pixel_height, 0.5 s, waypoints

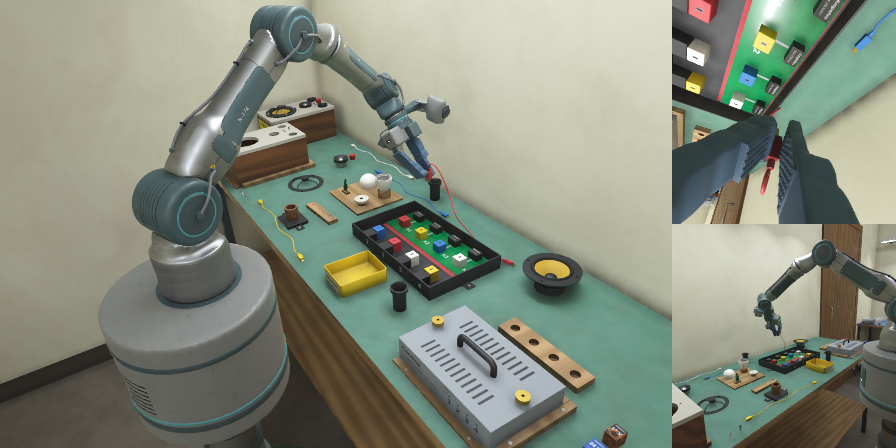R 186 597 1219, 43 82 -38, 73 -8 67, 9. Base. Camera 784, -5 51 86, 100 10 0

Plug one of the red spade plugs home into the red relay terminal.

R469137303500500500491 B500500500
